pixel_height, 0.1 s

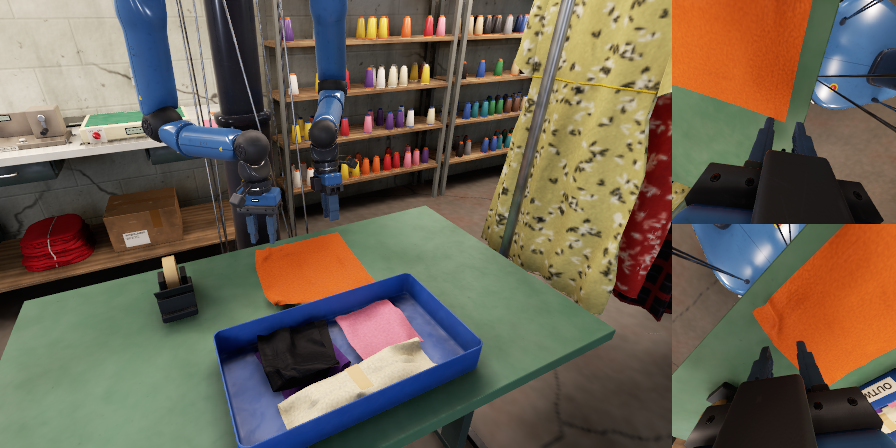R -182 472 779, 2 100 -5, 99 -2 -11, 36. L -18 489 928, 8 98 -18, -41 20 89, 28. Base. Camera 548, 0 49 87, 100 1 0

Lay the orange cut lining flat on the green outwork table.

R265238077501517499500 L332215067504500501504 B500500500
